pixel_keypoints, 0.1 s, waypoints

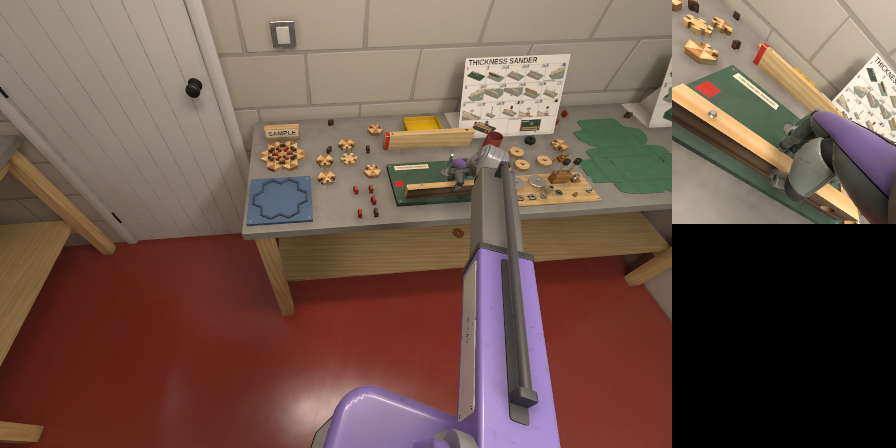R 399 -137 1059, 1 61 79, -4 -79 61, 18, tips 14 28 122, 24 61 123, 6 62 123, -8 29 64, -17 31 56. Base. Camera 829, 0 -60 -80

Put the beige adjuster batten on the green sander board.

R625400504615444508613437500t504526489i498488497m499486494r500500498l501500501 B500500500
